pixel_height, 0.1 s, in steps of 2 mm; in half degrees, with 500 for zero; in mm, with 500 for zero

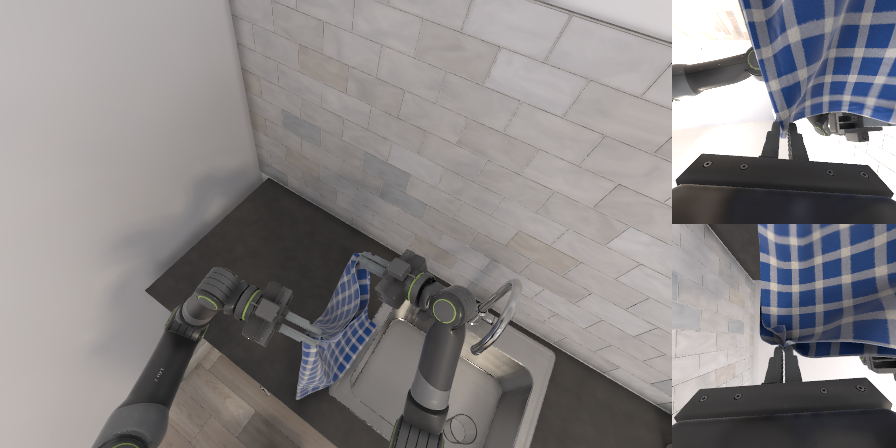R 103 666 360, -69 36 63, -64 11 -76, 3. L -6 667 193, 91 9 -40, 41 -14 90, 11. Camera 1267, 5 83 56, 100 -6 0

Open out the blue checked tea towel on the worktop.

R350255289500499502503 L296326288500502504495
